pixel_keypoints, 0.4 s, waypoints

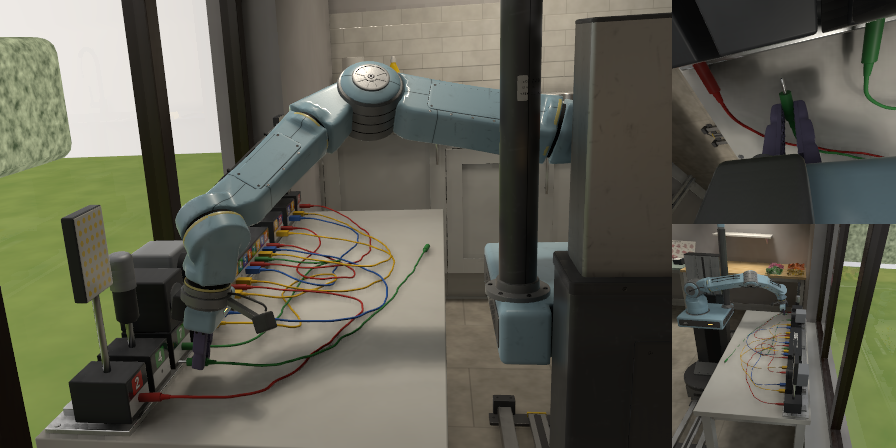R -192 190 941, -15 95 28, 14 -27 95, 10. Base. Camera 469, -6 -96 -26

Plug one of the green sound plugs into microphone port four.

R366599506355718512360709501 B500500500
